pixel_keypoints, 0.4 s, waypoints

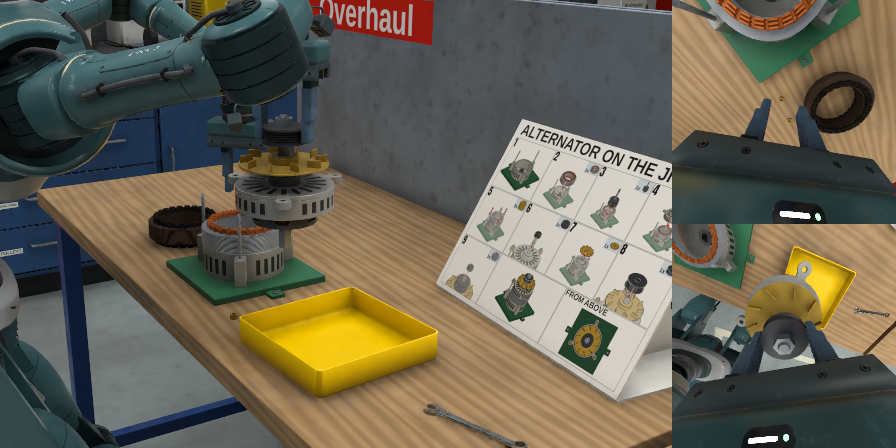R -68 -123 1180, -1 95 31, 92 13 -36, 57. L -170 -69 1599, -2 95 31, -97 -9 22, 36. Base. Camera 547, 1 -95 -31

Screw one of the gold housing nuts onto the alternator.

R447212497424346496470353499 L408372525396470513424464536 B500500500
